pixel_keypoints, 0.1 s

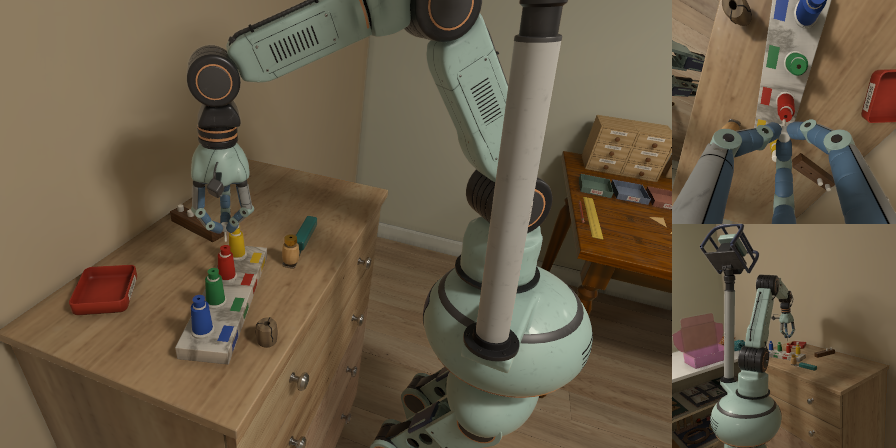R -193 -1 775, -7 85 52, -93 -25 28, 7, tips 0 -11 145, 10 6 146, -9 5 145. Base. Camera 563, 6 -85 -52

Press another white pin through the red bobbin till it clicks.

R384403502398502498378493504t500524485i470483475m528484476 B500500500
